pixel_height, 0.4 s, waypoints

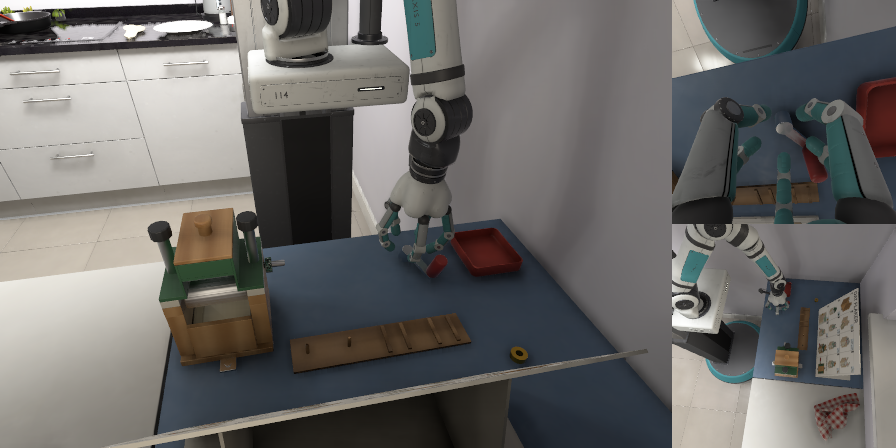R 135 483 593, -8 100 6, 58 9 -81, 59, tips 0 -38 147, 35 -11 147, 22 30 147, -22 30 147, -37 -12 147. Base. Camera 534, -1 60 80, 100 1 0

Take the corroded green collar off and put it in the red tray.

R388237084495525524502t500499500i502500500m501502500r499501500l500500500 B500500500
